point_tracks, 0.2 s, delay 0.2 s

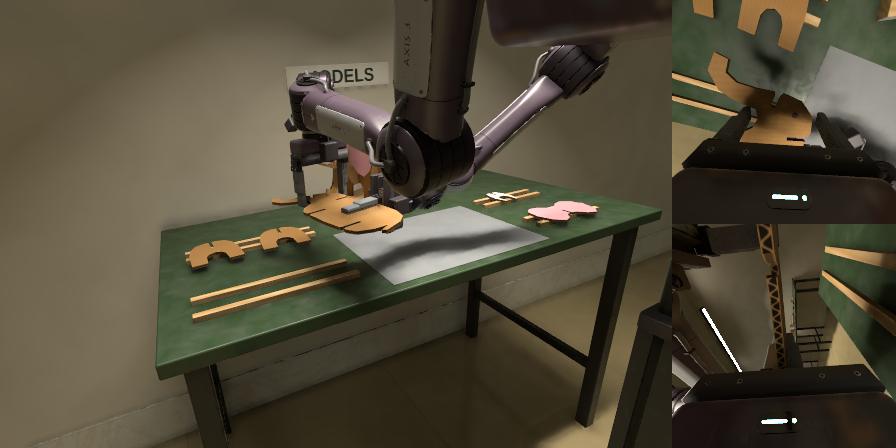R 25 -18 676, -79 26 -55, 6 94 35, 6. L -28 -61 780, 7 94 34, 80 -26 54, 94. Base. Camera 363, -7 -94 -35
0: (394.3, 198.5, 0.743)
1: (348.2, 206.4, 0.672)
2: (348.9, 219.6, 0.681)
10: (317.3, 136.7, 0.739)
11: (343.2, 188.8, 0.811)
12: (299.1, 200.2, 0.749)
base: (0.000, 0.000, 0.000)

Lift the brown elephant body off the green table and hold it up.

0: (394.3, 198.4, 0.743)
1: (348.3, 207.8, 0.673)
2: (348.8, 218.1, 0.680)
10: (315.6, 129.1, 0.732)
11: (333.5, 184.0, 0.795)
12: (304.3, 191.0, 0.754)
